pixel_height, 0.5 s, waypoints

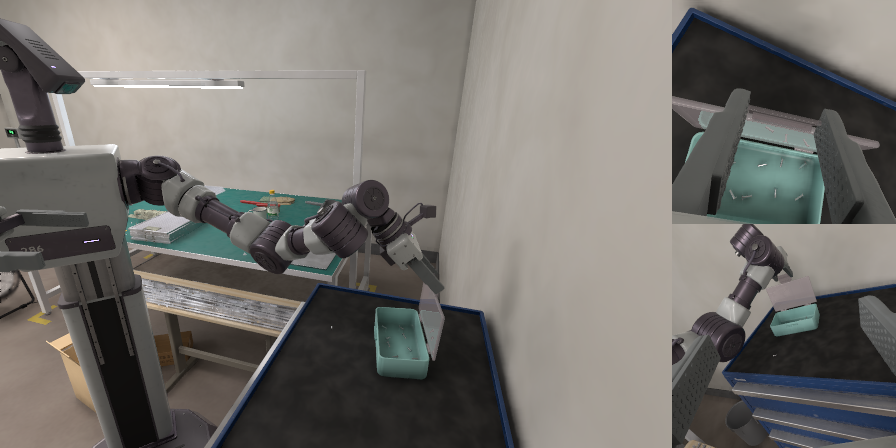R -396 193 425, 98 7 17, 16 12 -98, 104. L 211 344 575, 68 73 -5, -8 0 -100, 47. Camera 522, 1 36 93, 100 -2 0

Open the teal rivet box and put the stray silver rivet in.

R056237329500500500500 L454287168503501535491
